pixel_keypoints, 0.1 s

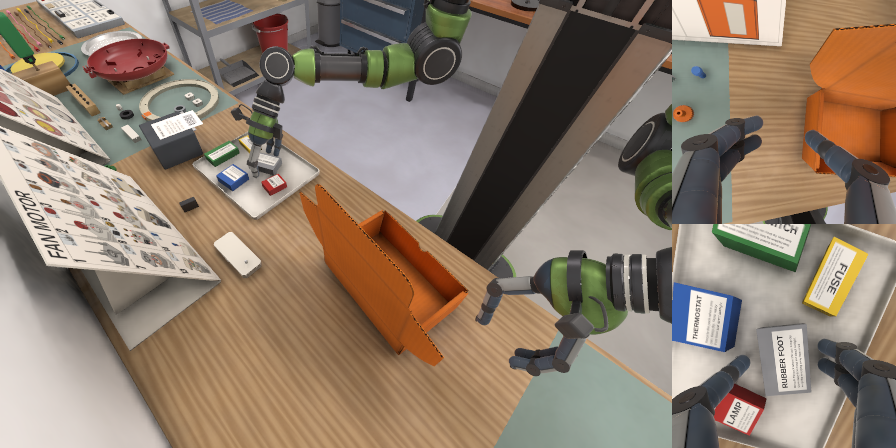R -189 -167 827, -17 54 83, 35 -75 56, 74, tips 0 -46 146, 12 45 147, -12 45 147. L 231 153 429, -42 66 63, -59 -72 36, 46, tips 0 32 145, 12 -31 147, -12 -32 147. Base. Camera 1391, 1 -59 -80

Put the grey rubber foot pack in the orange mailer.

R427352500420421503435390498t500501500i500498500m500498500 L745597500647634502686698498t500501500i500500500m500500500 B500500500
